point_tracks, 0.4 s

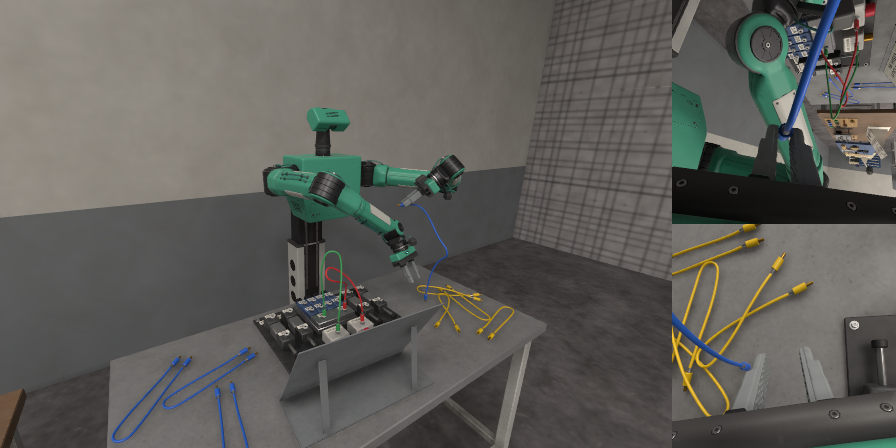R 312 216 1257, 41 91 -5, -74 30 -61, 32. L 262 -81 1181, -78 61 13, 6 28 -96, 13. Base. Camera 706, 1 -96 -29
0: (400.2, 249.6, 1.263)
1: (416.6, 274.4, 1.273)
2: (408.9, 279.7, 1.241)
10: (430.9, 181.5, 1.165)
11: (405.9, 202.5, 1.165)
12: (403.6, 200.6, 1.197)
base: (0.000, 0.000, 0.000)

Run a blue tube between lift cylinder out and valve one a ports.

0: (392.0, 249.3, 1.310)
1: (409.6, 269.3, 1.341)
2: (405.3, 276.1, 1.302)
10: (430.9, 181.4, 1.165)
11: (405.5, 202.1, 1.172)
12: (404.0, 200.9, 1.191)
